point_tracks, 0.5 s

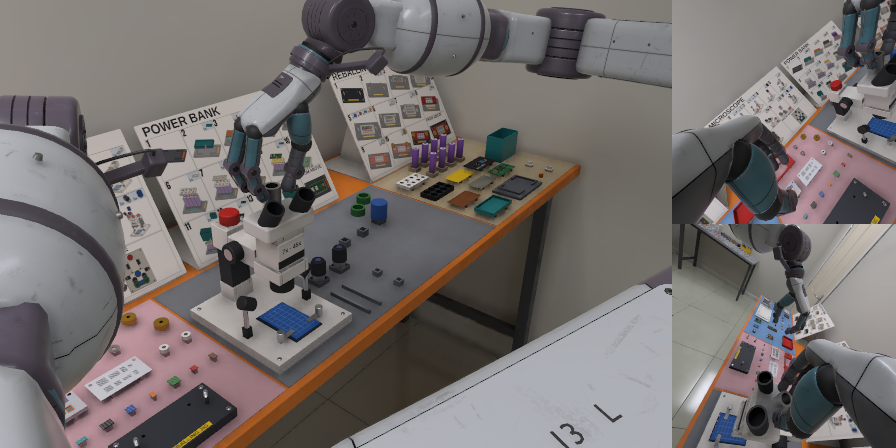R -92 -59 851, -4 87 50, -84 24 -49, 26, tips 21 35 153, 30 81 154, 5 81 154. L -290 78 682, 2 88 47, 49 40 -78, 42, tips 21 -27 153, 30 -89 155, 6 -89 154. Base. Camera 608, -2 -88 -47
0: (271.9, 104.6, 0.791)
1: (286.7, 180.1, 0.862)
2: (259.0, 186.6, 0.840)
3: (0.021, 0.035, 0.153)
4: (0.030, 0.081, 0.154)
5: (0.005, 0.081, 0.154)
10: (66.3, 196.9, 0.626)
11: (94.4, 301.9, 0.658)
12: (86.2, 276.3, 0.706)
13: (0.021, -0.027, 0.153)
14: (0.030, -0.089, 0.155)
15: (0.006, -0.089, 0.154)
base: (0.000, 0.000, 0.000)

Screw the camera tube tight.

0: (271.4, 103.9, 0.794)
1: (279.7, 179.1, 0.866)
2: (264.8, 188.1, 0.835)
3: (0.022, 0.039, 0.153)
5: (0.006, 0.077, 0.154)
10: (65.9, 197.2, 0.626)
11: (94.2, 302.3, 0.658)
12: (86.0, 276.6, 0.706)
